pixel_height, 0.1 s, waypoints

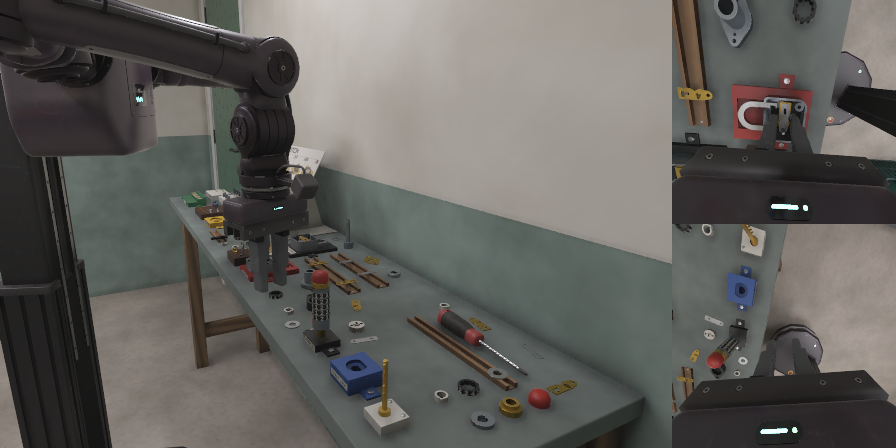R -94 240 607, 0 100 0, -69 0 -72, 23. L -190 363 1080, 5 99 -10, -90 0 -44, 18. Base. Camera 411, 0 26 97, 100 1 0

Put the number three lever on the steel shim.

R269279171500499501500 L272238093500477503508 B500500500
